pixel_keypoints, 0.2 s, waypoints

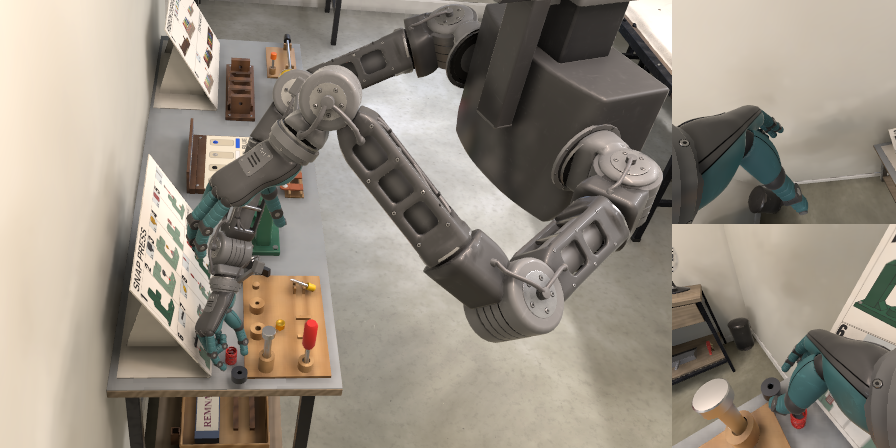R -215 276 1574, 34 90 26, -67 43 -61, 27, tips 15 16 125, 16 74 125, 6 43 74, -10 40 66. L -129 6 1006, -12 75 65, 90 -20 39, 96, tips 15 12 123, 21 -106 124, 4 -106 125, -13 -107 122. Base. Camera 1319, 12 -75 -65

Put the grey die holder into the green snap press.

R374623500405688501385709499t500498500i500505500m500500500r500500500 L406396500 B500500500
